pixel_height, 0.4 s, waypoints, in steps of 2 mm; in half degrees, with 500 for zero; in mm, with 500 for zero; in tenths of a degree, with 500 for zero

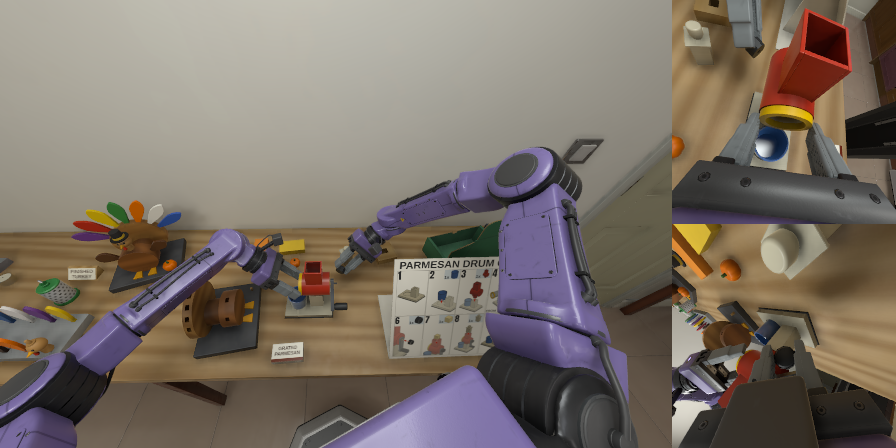R 22 593 404, -68 67 -31, 73 65 -21, 27. L -113 575 330, 71 70 -10, 2 -17 -98, 59. Base. Camera 1547, 0 71 71, 100 0 0

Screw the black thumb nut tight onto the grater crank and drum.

R348271480438558474492 L296284486500500500490 B500500500
